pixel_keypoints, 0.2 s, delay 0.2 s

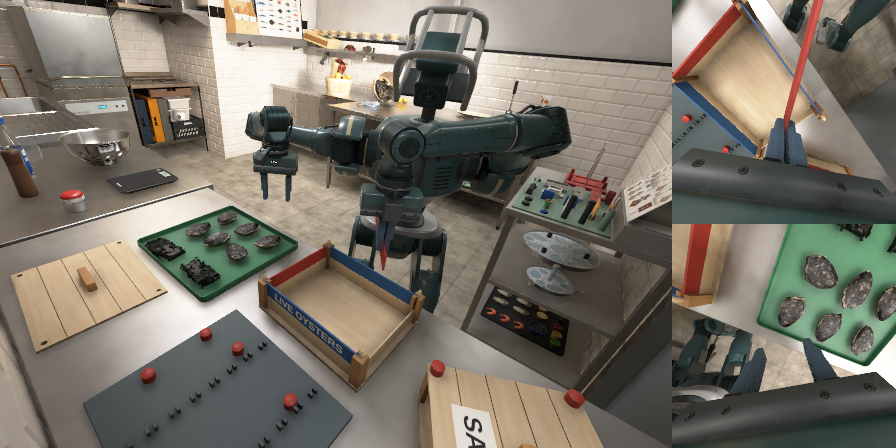R -167 -80 853, -8 86 50, -100 -9 0, 52. L 95 40 616, -7 86 51, 100 8 0, 3. Base. Camera 543, 8 -86 -51

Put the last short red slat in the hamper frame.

R439394500453458500428455500 L548454488543536485535532493 B500500500
